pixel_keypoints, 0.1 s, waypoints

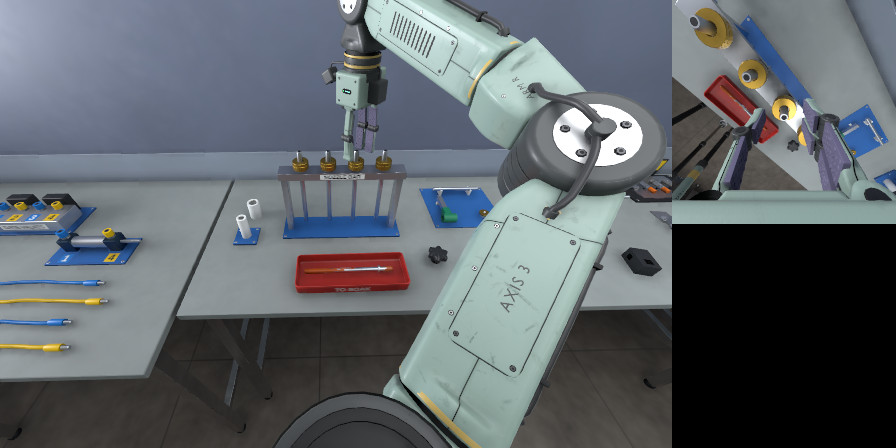R 45 -164 563, 0 73 69, 63 -53 57, 47. Camera 511, 0 -72 -69

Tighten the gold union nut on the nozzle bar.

R524275471505385453535358496
